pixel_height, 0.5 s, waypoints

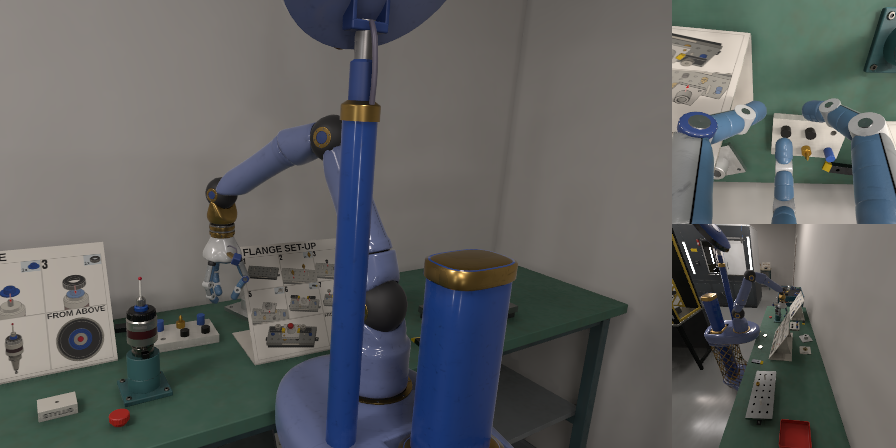R -255 465 1159, 1 100 1, -100 1 -5, 38, tips 0 -27 147, 24 14 147, -23 13 146. Base. Camera 641, 1 23 97, 100 -5 0

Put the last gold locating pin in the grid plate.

R180302094500503502499i501500500m500499500
